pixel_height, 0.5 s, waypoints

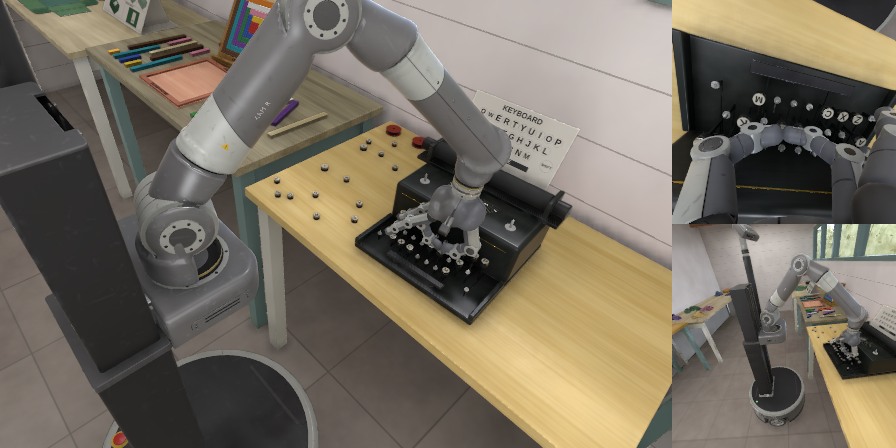R 272 711 715, -7 100 5, -84 -9 54, 0, tips 0 -13 157, 30 118 162, 0 8 160, -30 116 164. Base. Camera 784, 3 67 74, 100 -5 0

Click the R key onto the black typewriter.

R438244083499498500508t500492501i500502499m500509500r500506495 B500500500
